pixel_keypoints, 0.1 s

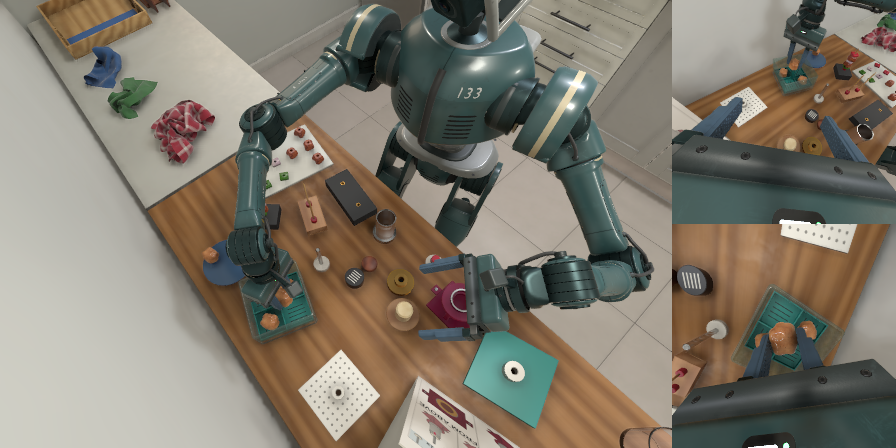R -120 161 771, 16 59 80, -42 77 -48, 34. L 158 131 599, -79 24 57, 14 -82 55, 110. Base. Camera 866, -7 -48 -88

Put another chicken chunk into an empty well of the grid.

R430570509452594505441622509 L663598500 B500500500
